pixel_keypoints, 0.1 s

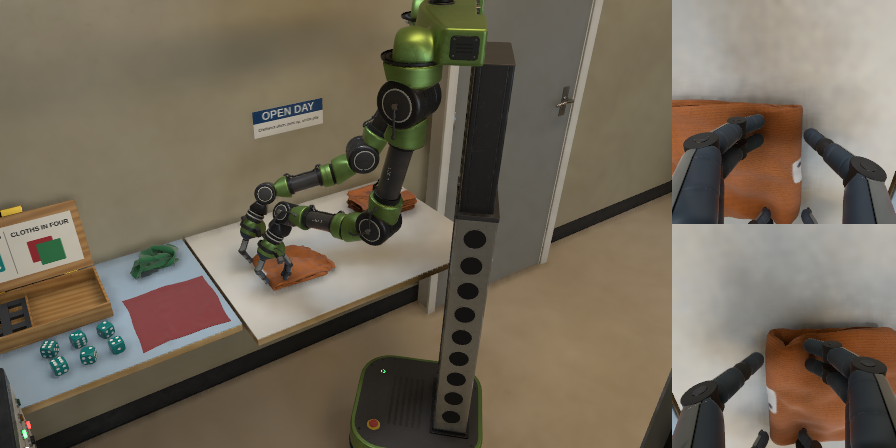R -273 110 2023, 7 83 55, 81 -37 46, 43, tips 0 -31 145, 12 30 146, -12 30 146. L -201 175 1917, 6 84 54, -92 27 -30, 43, tips 0 31 146, 12 -29 147, -12 -29 147. Base. Camera 1981, -1 -85 -52

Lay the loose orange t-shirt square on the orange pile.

R416506501413554500430542503t500500500i500500500m500500500 L434536502429584501449575502t500499500i500501500m500501500 B500500500
